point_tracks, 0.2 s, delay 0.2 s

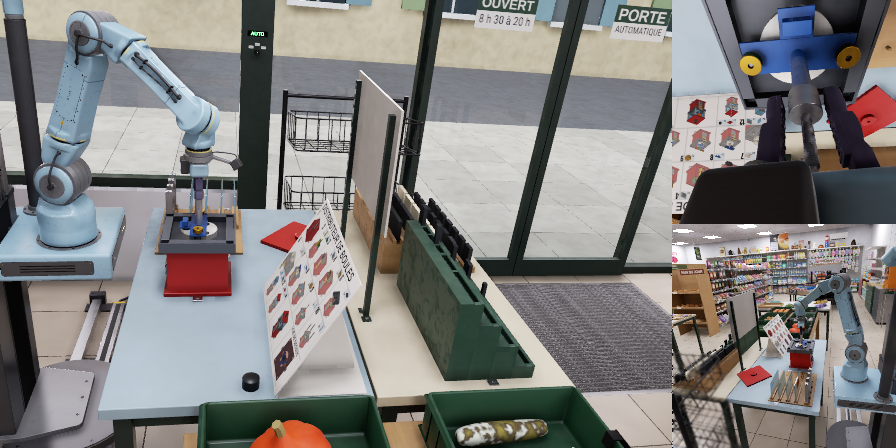R -340 -74 1450, -9 91 41, -30 -42 86, 31. Base. Camera 1625, 9 -90 -42
0: (197.4, 146.6, 1.401)
1: (198.7, 197.0, 1.428)
2: (196.7, 189.3, 1.472)
base: (0.000, 0.000, 0.000)

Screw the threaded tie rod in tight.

0: (201.8, 146.0, 1.408)
1: (210.1, 194.8, 1.448)
2: (194.0, 189.7, 1.468)
